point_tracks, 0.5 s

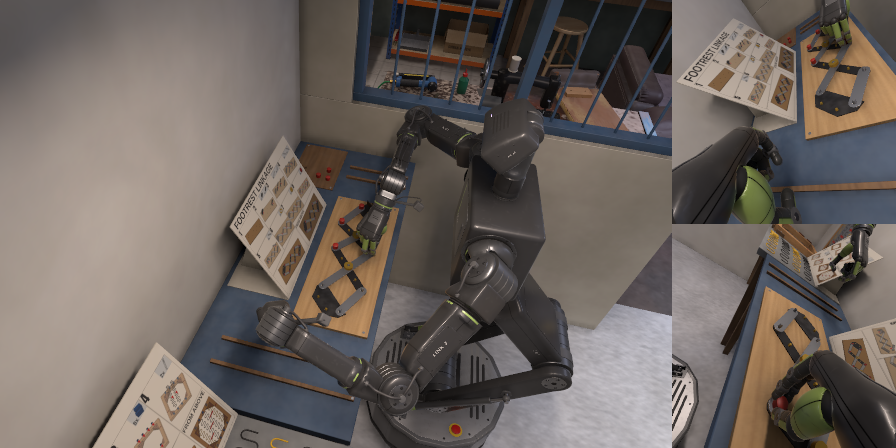R 116 79 1492, -4 70 71, -56 57 -60, 8, tips 14 35 124, 23 55 126, 6 59 125, -10 43 56, -22 42 51. L -132 268 1173, -4 70 71, 17 71 -69, 18, tips 17 -24 106, 17 -70 108, 6 -43 74, -10 -40 66, -21 -39 60. Base. Camera 1950, 4 -70 -71
0: (376.0, 221.1, 1.407)
1: (374.2, 245.5, 1.501)
2: (369.7, 250.7, 1.484)
3: (0.014, 0.035, 0.124)
4: (0.023, 0.055, 0.126)
5: (0.006, 0.059, 0.125)
6: (-0.010, 0.043, 0.056)
7: (-0.022, 0.042, 0.051)
10: (279.5, 303.4, 1.088)
11: (282.5, 338.2, 1.160)
12: (281.0, 325.1, 1.186)
13: (0.017, -0.024, 0.106)
14: (0.017, -0.070, 0.108)
15: (0.006, -0.043, 0.074)
16: (-0.010, -0.040, 0.066)
17: (-0.021, -0.039, 0.060)
base: (0.000, 0.000, 0.000)

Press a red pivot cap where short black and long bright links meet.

0: (375.8, 222.2, 1.411)
1: (373.5, 247.2, 1.502)
2: (370.2, 251.0, 1.490)
3: (0.018, 0.057, 0.115)
4: (0.021, 0.044, 0.122)
5: (0.006, 0.049, 0.120)
7: (-0.021, 0.042, 0.051)
10: (279.4, 303.5, 1.088)
11: (282.3, 338.3, 1.160)
12: (280.8, 325.1, 1.186)
13: (0.016, -0.023, 0.106)
14: (0.017, -0.071, 0.108)
16: (-0.010, -0.040, 0.065)
